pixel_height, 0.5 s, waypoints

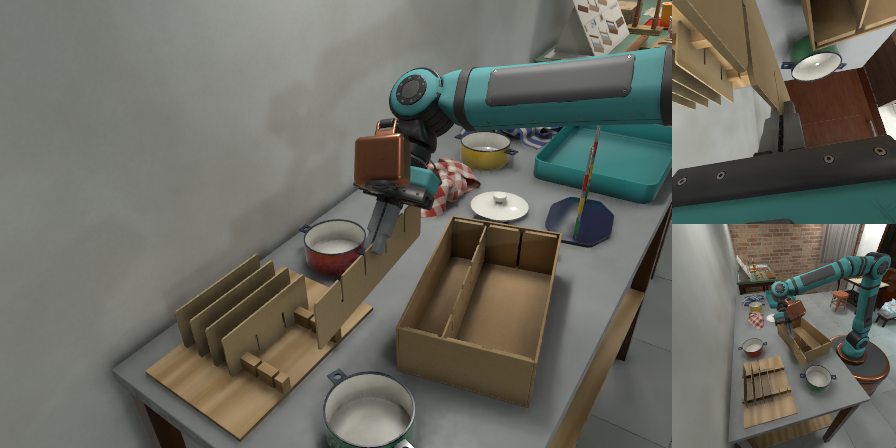R 22 459 650, -39 70 -60, 84 1 -54, 2. Camera 650, -4 54 84, 100 7 0

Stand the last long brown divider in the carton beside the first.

R511234174501484499498
